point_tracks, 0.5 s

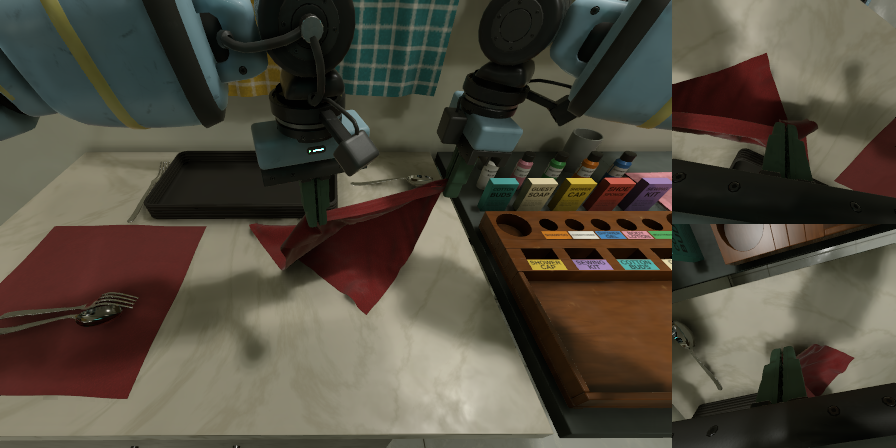R 174 -56 435, -7 71 70, -1 70 -71, 2. L -25 -12 368, 0 71 71, -96 21 -20, 2. Base. Head 0 45. Camera 1207, 0 -71 -71
0: (484.8, 107.5, 0.351)
1: (448.2, 181.9, 0.443)
2: (452.2, 190.7, 0.427)
10: (308.6, 124.6, 0.283)
11: (306.8, 215.3, 0.366)
12: (323.3, 211.9, 0.370)
base: (0.000, 0.000, 0.000)
head: (0.001, 0.784)

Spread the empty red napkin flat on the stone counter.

0: (507.6, 44.4, 0.299)
1: (461.5, 143.9, 0.390)
2: (466.1, 151.6, 0.376)
10: (287.5, 31.0, 0.255)
11: (291.0, 151.4, 0.339)
12: (307.9, 150.3, 0.341)
